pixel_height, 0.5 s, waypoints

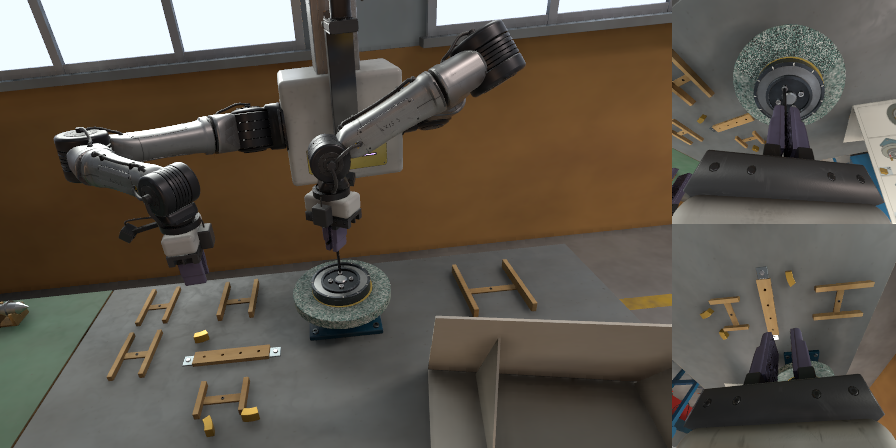R -301 447 641, 0 100 0, -14 0 99, 19. L -40 445 713, -1 100 -4, 86 -1 -51, 5. Base. Camera 627, -4 49 87, 100 9 0

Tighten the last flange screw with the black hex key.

R195272180 L334240181501635500495 B500500500
